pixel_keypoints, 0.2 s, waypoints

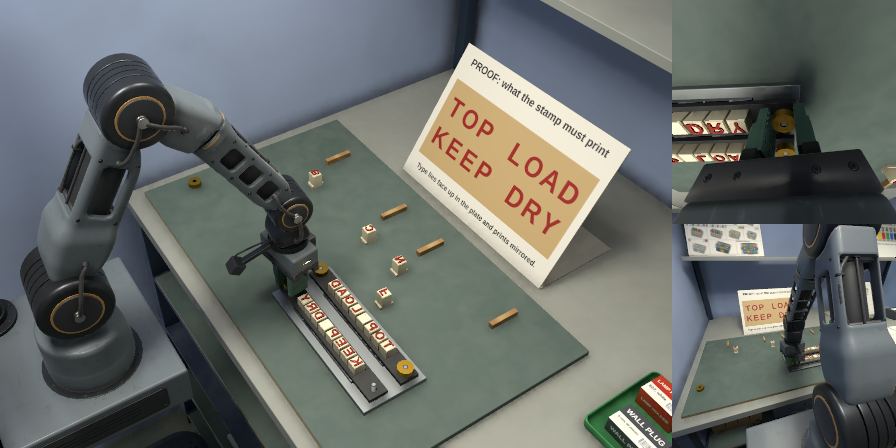R -80 102 1376, 1 72 69, -65 -52 55, 25. Base. Camera 1070, 0 -73 -69

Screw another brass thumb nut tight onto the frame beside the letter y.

R451512499465597496444570502 B500500500
